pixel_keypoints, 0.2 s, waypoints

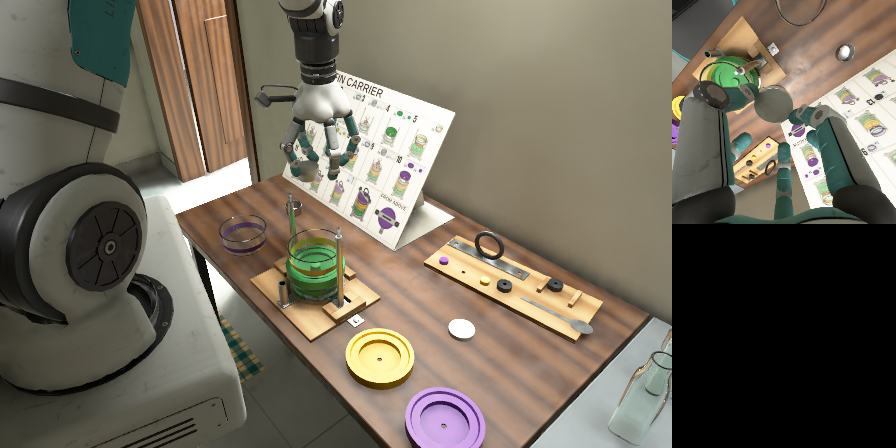R -24 -119 883, 3 81 58, 80 -37 47, 70, tips 0 -58 147, 20 -5 147, 23 31 146, -19 26 147, -50 -16 147. Base. Camera 1384, -3 -82 -57

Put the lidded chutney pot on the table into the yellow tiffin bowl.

R484309467469418464504394473t500502500i500499499m500500500r500500500l500500500 B500500500
